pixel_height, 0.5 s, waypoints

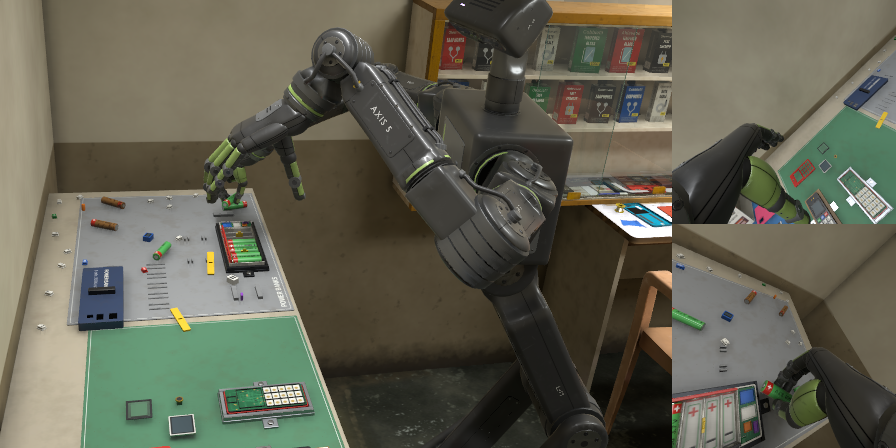R -198 764 1734, 1 100 1, -90 0 43, 13, tips 14 31 124, 24 58 126, 6 59 125, -10 42 56, -22 42 51. L -78 429 1003, 0 100 0, 100 0 7, 96, tips 15 12 123, 21 -106 124, 4 -106 125, -13 -107 122, -28 -104 102. Base. Camera 840, 3 43 90, 100 -7 0

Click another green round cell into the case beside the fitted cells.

R236211075500582500487t502517495i498490497m500492497r500499500l500500500 L256190411 B500500500
